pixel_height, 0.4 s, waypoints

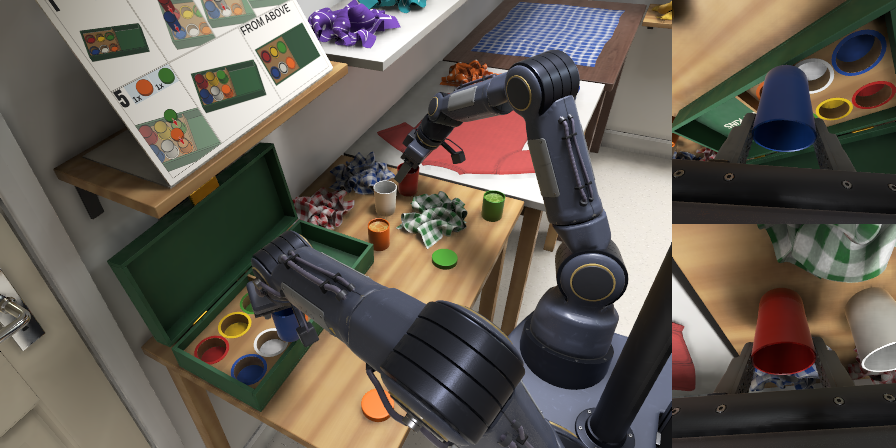R 122 740 1094, -39 88 26, -56 0 -83, 55. L -140 660 585, -16 88 44, -94 0 -33, 56. Base. Camera 802, -5 64 77, 100 8 0

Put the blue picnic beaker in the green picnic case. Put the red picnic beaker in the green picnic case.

R404170062501500499497 L245329132500498500497 B500500500
